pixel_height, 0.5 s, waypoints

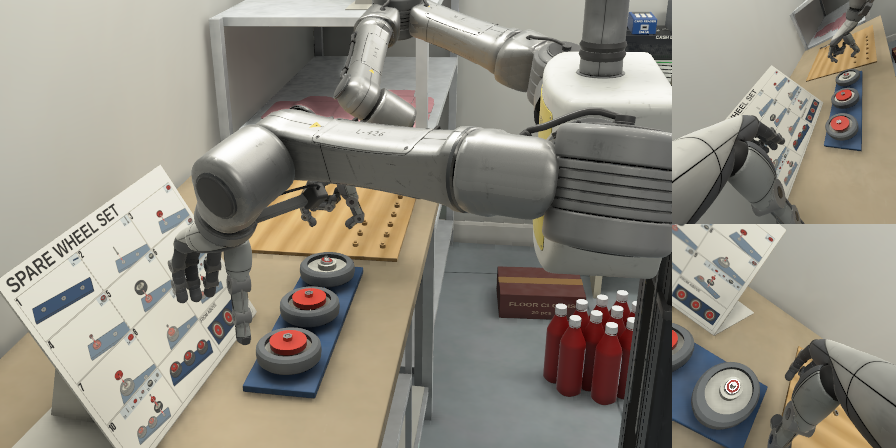R -31 611 1370, -1 100 -3, -97 0 25, 34, tips 14 16 125, 16 86 127, 7 47 80, -11 43 71. L -149 476 831, 0 100 1, 55 1 -83, 104, tips 9 10 133, 25 -112 135, 6 -113 135, -11 -113 131. Base. Camera 708, -1 41 91, 100 4 0

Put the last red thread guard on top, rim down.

R343183097501534499506t499496504i500502503m500500500r500500500 L224308231 B500500500
